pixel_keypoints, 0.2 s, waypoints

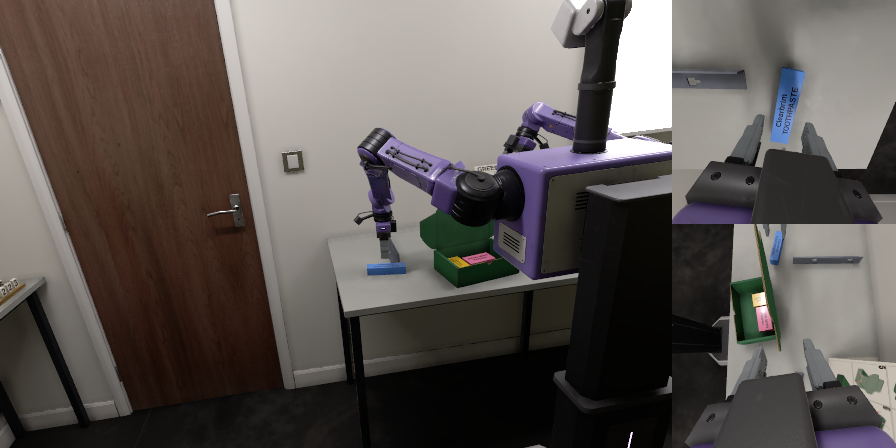R 607 -194 1418, -44 87 22, -26 -36 90, 53. L 176 99 1431, 10 93 35, -9 36 -93, 55. Base. Camera 695, -10 -93 -35

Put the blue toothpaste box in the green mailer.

R684385542672430538658423537 L546493501548546501547533501 B500500500
